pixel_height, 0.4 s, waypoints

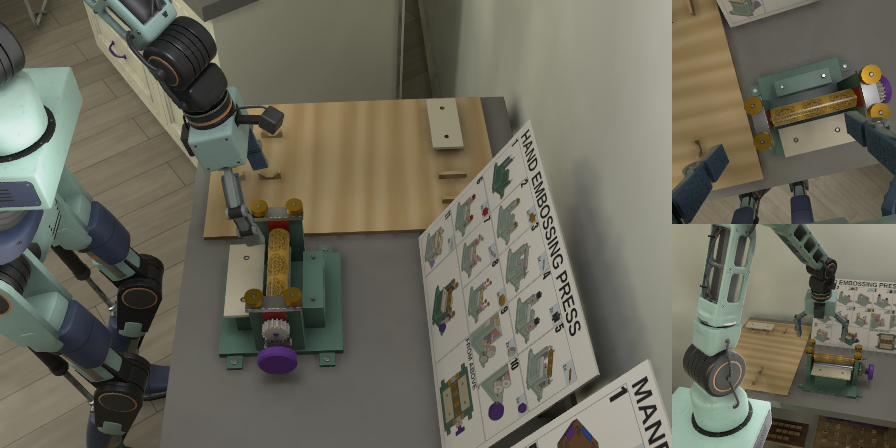R -142 855 782, 23 97 1, 2 0 -100, 138. Base. Camera 1046, -3 76 65, 100 3 0

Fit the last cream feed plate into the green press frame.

R325155178501500497500 B500500500
